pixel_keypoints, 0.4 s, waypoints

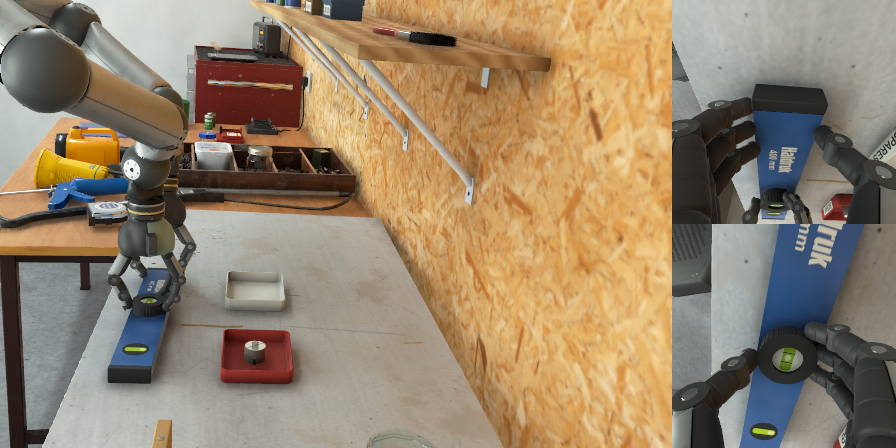R -323 127 1277, -8 95 31, 92 -6 39, 50, tips 0 -32 145, 23 27 147, 0 36 147, -23 29 147. L -338 87 1441, -3 100 2, 99 3 12, 52, tips 0 37 145, 23 -34 146, 0 -33 146, -23 -29 145. Base. Camera 1320, 8 -95 -30

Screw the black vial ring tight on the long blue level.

R311511499289615495332605503t500497500i500504500m500503500r500504500 L327476500340569500310567501t500483497i500511498m500510498r500509498 B500500500
